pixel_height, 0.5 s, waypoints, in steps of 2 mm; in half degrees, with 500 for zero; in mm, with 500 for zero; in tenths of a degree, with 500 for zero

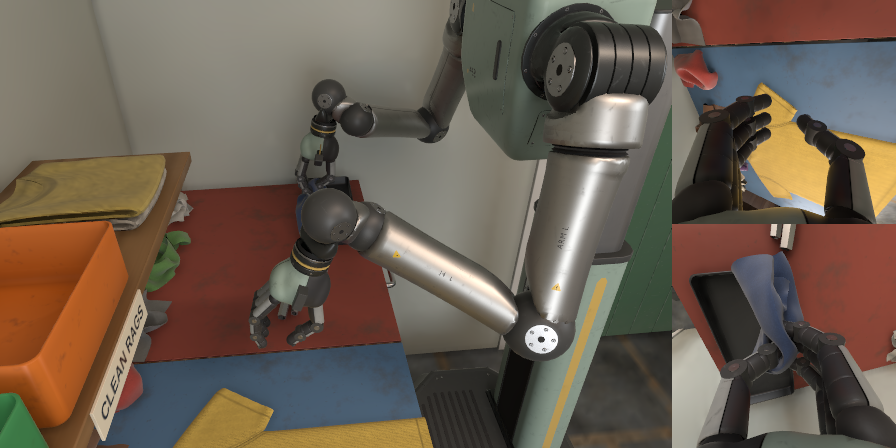R -73 589 1079, -21 98 -1, -98 -21 -6, 0, tips 0 -4 143, 23 0 144, 0 13 148, -23 3 144. L -106 578 575, -37 93 -2, 93 37 -1, 29, tips 0 24 145, 23 -23 147, 0 -23 147, -23 -23 147. Base. Camera 1511, -1 54 84, 100 3 0

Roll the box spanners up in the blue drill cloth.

R316178461500502501501t500511494i500500500m500487494r500497499 L278332467500501500501t500500500i500500500m500500500r500500500 B499500500
